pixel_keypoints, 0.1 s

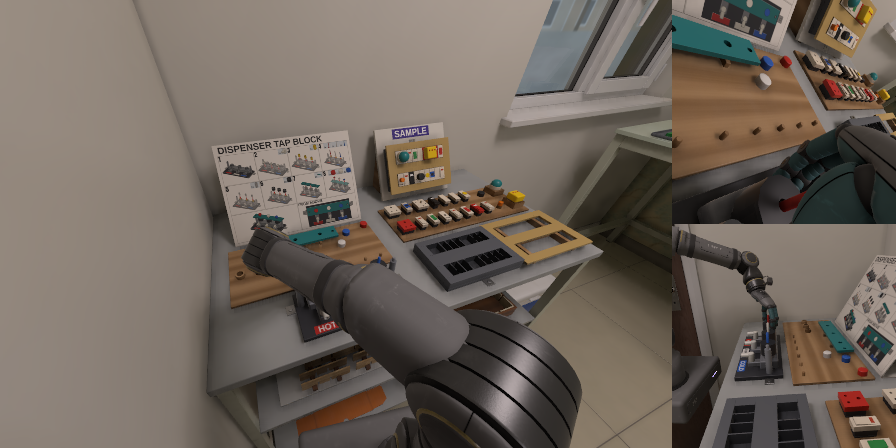R -45 136 581, 0 79 62, 66 -47 59, 35, tips 13 15 105, 18 63 105, 4 63 105. Camera 537, 0 -79 -62

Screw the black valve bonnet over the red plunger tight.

R476529499473594508486579491t502513498i499490498m500494499
